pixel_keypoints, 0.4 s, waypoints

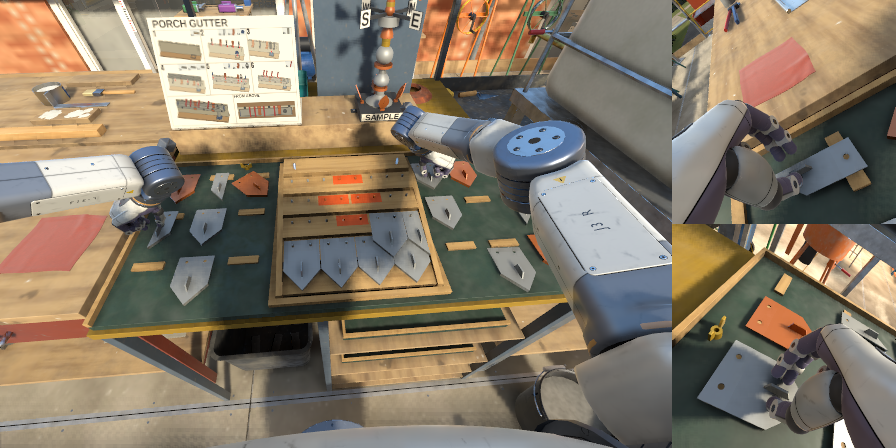R 284 -154 810, 4 49 87, 100 -10 1, 20, tips 15 30 124, 23 65 125, 7 64 125, -10 40 66, -22 39 59. L -447 -2 654, -8 53 84, 99 -2 10, 19, tips 15 -29 124, 23 -64 126, 6 -64 125, -10 -40 66, -21 -39 59. Base. Camera 558, 0 -65 -76

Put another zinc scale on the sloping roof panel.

R605378500588423501598422501t500505500i500495500m500495500r500500500l500500500 L287451499326497500305498499t500500501i500500501m500500500r500500500l500500499 B500500500
